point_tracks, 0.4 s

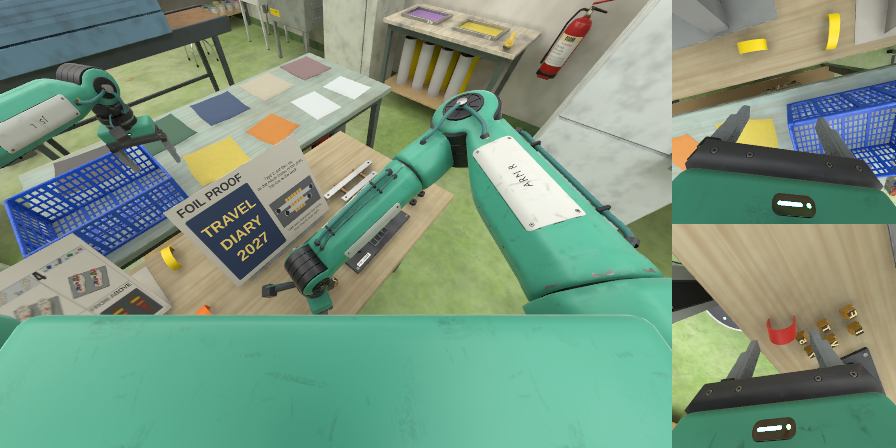R -50 198 593, 0 55 84, -41 -76 50, 74. L -516 -177 644, 0 55 84, -92 33 -22, 98. Base. Head 0 57. Camera 1505, 0 -55 -84
0: (312.1, 283.2, 0.492)
1: (322.8, 315.1, 0.569)
2: (309.7, 282.0, 0.616)
10: (122.3, 123.1, 0.543)
11: (132.4, 167.2, 0.631)
12: (177.3, 156.1, 0.657)
base: (0.000, 0.000, 0.000)
head: (-0.001, 0.991)

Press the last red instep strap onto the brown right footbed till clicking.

0: (312.5, 284.4, 0.497)
1: (322.9, 316.0, 0.574)
2: (310.5, 282.9, 0.622)
10: (122.3, 123.1, 0.544)
11: (132.4, 167.3, 0.631)
12: (177.3, 156.1, 0.657)
